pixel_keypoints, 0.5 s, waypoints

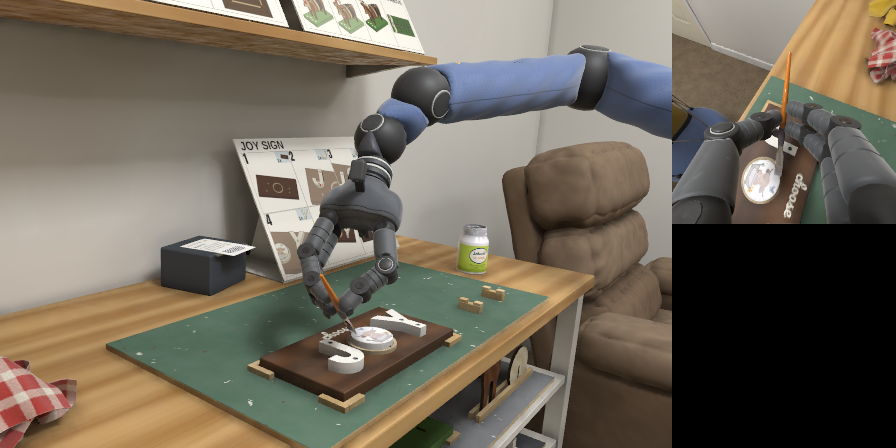R 3 89 716, -24 81 -54, -96 -10 27, 2, tips 0 -13 176, 15 11 177, -15 11 177. Base. Camera 345, 5 -98 -20

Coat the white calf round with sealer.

R555494493544614493531612491t500523489i500478489m500482492
